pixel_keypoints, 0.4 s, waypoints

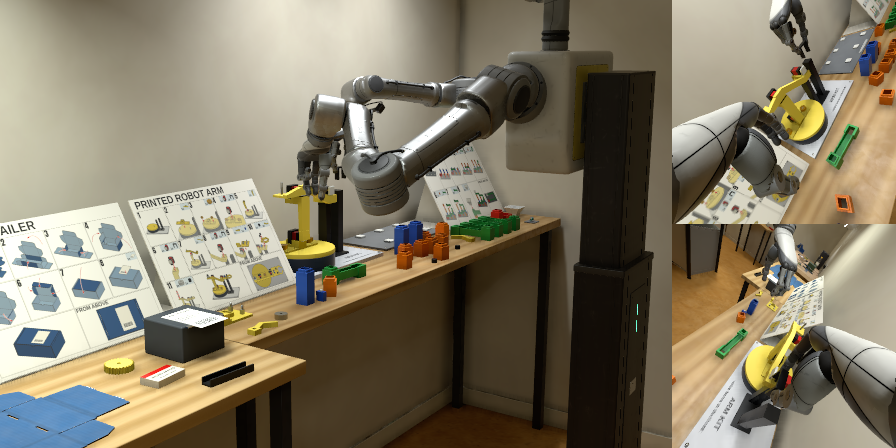R 11 -161 2503, 2 98 19, -61 16 -78, 17, tips 15 27 134, 16 72 135, 7 48 68, -11 47 61. L -46 -80 2195, 0 98 19, 38 18 -91, 58, tips 13 -13 134, 26 -88 135, 7 -88 135, -11 -43 71. Base. Camera 604, 0 -98 -20

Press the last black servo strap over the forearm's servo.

R483351496487414494482415499t501522494i503479494m500500500r500500500 L480379500487454499474447501t500500500i500501500m500500500r500499499 B500501500
